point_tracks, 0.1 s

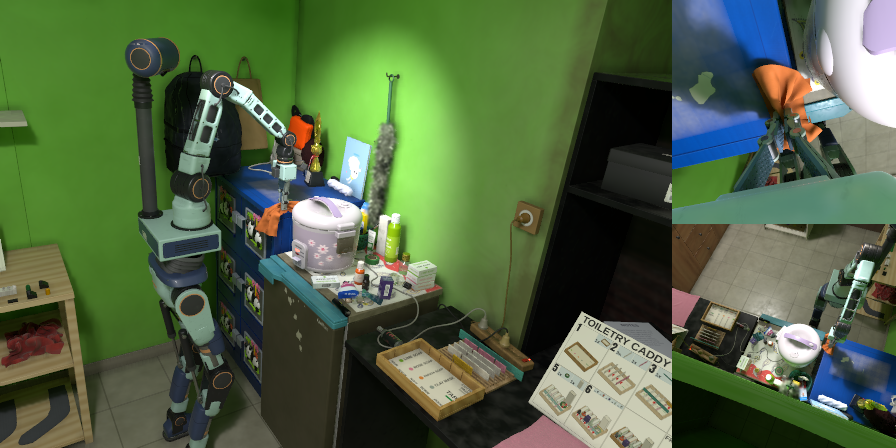R -218 -77 2071, -8 92 38, 56 35 -75, 4. Base. Camera 920, 8 -92 -38
0: (283.2, 176.4, 2.026)
1: (280.8, 203.3, 2.080)
2: (283.6, 205.2, 2.062)
base: (0.000, 0.000, 0.000)

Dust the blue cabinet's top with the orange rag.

0: (293.1, 176.5, 2.056)
1: (290.6, 203.1, 2.109)
2: (293.2, 204.8, 2.092)
